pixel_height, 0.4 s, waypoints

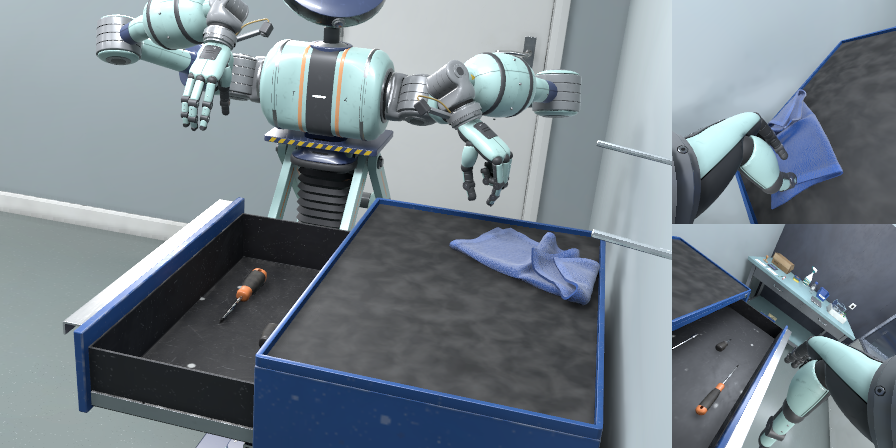R -212 438 1591, 0 100 0, -29 0 -96, 96, tips 15 -12 123, 21 106 124, 4 106 125, -13 107 122. L 297 523 1457, 2 100 0, -77 2 64, 12, tips 15 -27 125, 15 -65 125, 6 -43 74, -10 -40 66. Camera 779, 2 38 93, 100 -6 0

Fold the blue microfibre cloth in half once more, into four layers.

R212116341500500500500 L511192245500514500496t500497499i500503500m500500500r500500500
